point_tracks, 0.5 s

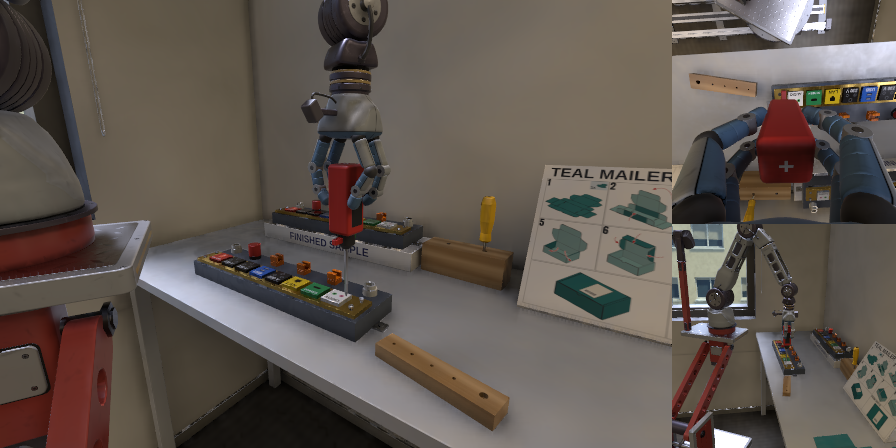R 18 -42 510, -1 97 26, -78 -17 61, 34, tips 19 -24 145, 18 26 146, -18 25 145, -18 -23 145. Camera 324, -1 -97 -25
0: (348.5, 115.1, 0.479)
1: (361.1, 198.2, 0.494)
2: (333.2, 194.0, 0.527)
3: (0.019, -0.024, 0.145)
4: (0.018, 0.026, 0.146)
5: (-0.018, 0.025, 0.145)
6: (-0.018, -0.023, 0.145)

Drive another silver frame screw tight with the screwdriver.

0: (352.8, 121.7, 0.479)
1: (361.8, 204.0, 0.497)
2: (341.3, 200.9, 0.521)
3: (0.018, 0.018, 0.119)
4: (0.018, -0.032, 0.103)
5: (-0.017, -0.032, 0.102)
6: (-0.018, 0.031, 0.105)
